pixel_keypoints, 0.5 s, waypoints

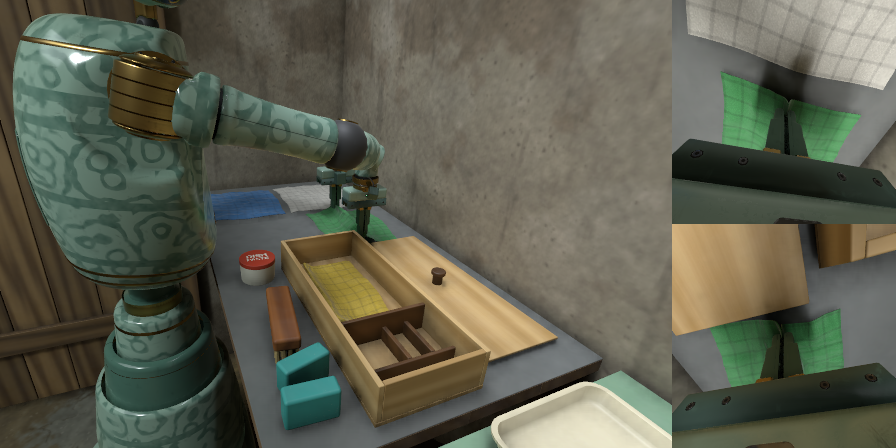R 72 15 1058, -3 92 39, -92 12 -37, 3. L -3 -64 1235, -2 92 39, 92 -13 37, 3. Base. Camera 1263, 3 -92 -39

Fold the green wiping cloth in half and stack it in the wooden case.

R530418482532481484521483481 L499391484503447486494448483 B500500500
